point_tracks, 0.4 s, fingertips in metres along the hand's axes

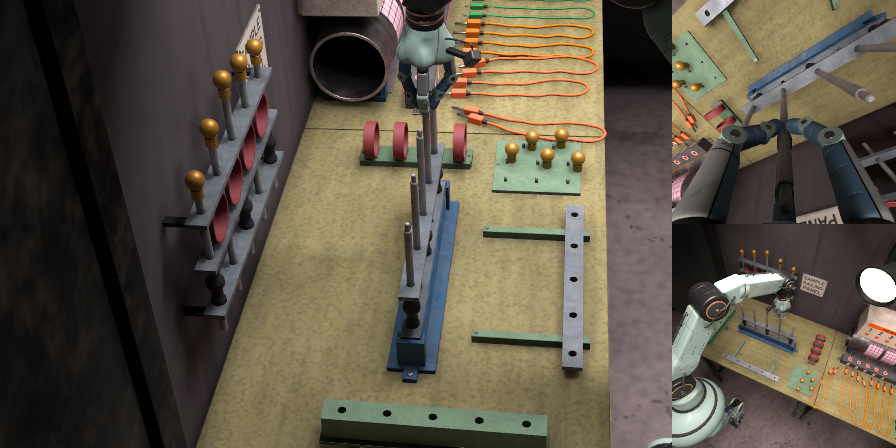R 147 -198 1834, 6 77 63, -94 26 -23, 5, tips 0 -10 146, 9 6 147, -10 6 147. Base. Camera 1319, -8 -78 -63
0: (424.4, 37.9, 1.759)
1: (432.1, 100.5, 1.837)
2: (418.0, 104.1, 1.831)
3 thumb: (0.000, -0.010, 0.146)
4 index: (0.009, 0.006, 0.147)
5 middle: (-0.010, 0.006, 0.147)
base: (0.000, 0.000, 0.000)

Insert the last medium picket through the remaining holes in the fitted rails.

0: (426.3, 56.5, 1.779)
1: (438.1, 116.5, 1.860)
2: (414.6, 122.5, 1.850)
3 thumb: (0.000, 0.009, 0.134)
4 index: (-0.022, -0.009, 0.122)
5 middle: (0.022, -0.008, 0.122)
